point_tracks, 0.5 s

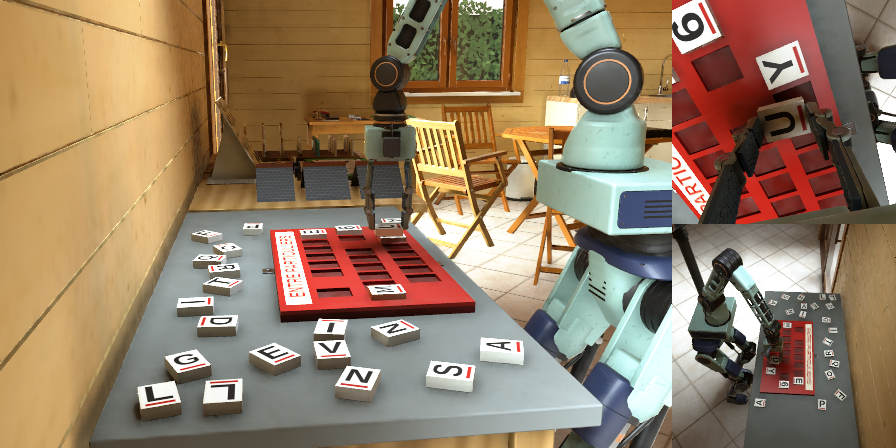R 104 -12 1312, 0 97 23, 100 -1 2, 53. Base. Camera 359, 0 -97 -23
0: (388.2, 157.1, 1.285)
1: (369.0, 217.2, 1.312)
2: (405.5, 217.0, 1.313)
base: (0.000, 0.000, 0.000)

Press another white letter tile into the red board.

0: (412.5, 167.3, 1.161)
1: (394.0, 234.0, 1.185)
2: (428.7, 232.7, 1.192)
